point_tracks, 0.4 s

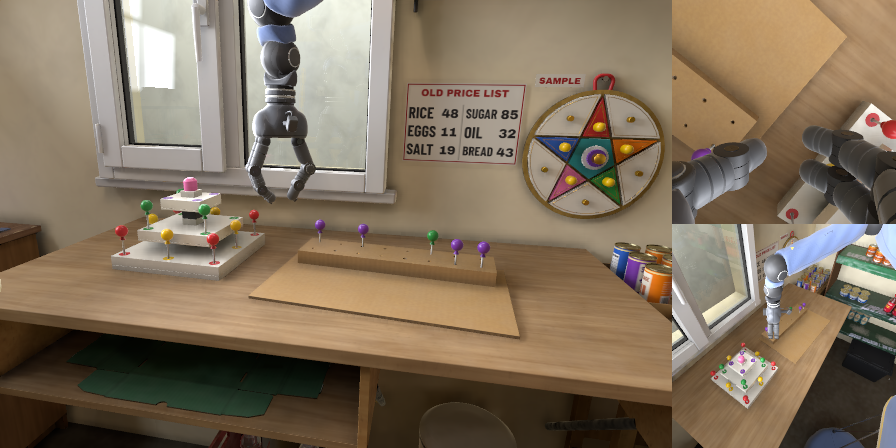R -116 -68 895, -3 97 24, -94 6 -35, 28, tips 0 -26 177, 15 24 178, -15 24 178. Base. Camera 1196, 2 -96 -26
0: (279.6, 132.3, 0.866)
1: (290.7, 190.2, 0.903)
2: (268.4, 190.9, 0.887)
3: (0.000, -0.026, 0.177)
4: (0.015, 0.024, 0.178)
5: (-0.015, 0.024, 0.178)
base: (0.000, 0.000, 0.000)

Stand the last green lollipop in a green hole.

0: (327.4, 138.1, 0.872)
1: (337.2, 195.4, 0.909)
2: (315.3, 196.2, 0.895)
4: (0.015, 0.025, 0.178)
